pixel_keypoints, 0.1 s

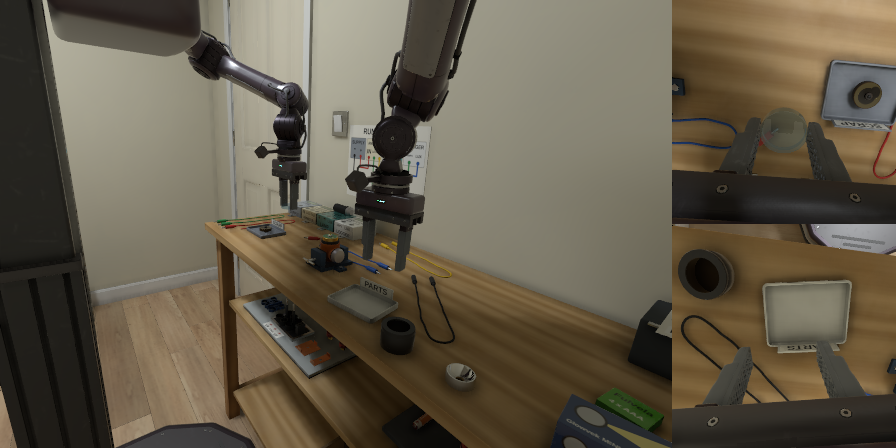R 85 61 597, -5 96 27, -75 -22 62, 58. L -134 -58 944, -4 96 26, -63 -23 74, 42. Base. Camera 1117, 4 -96 -27

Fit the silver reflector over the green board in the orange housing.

R571465420584582421543560426 L452403501448465498457470504 B500500500
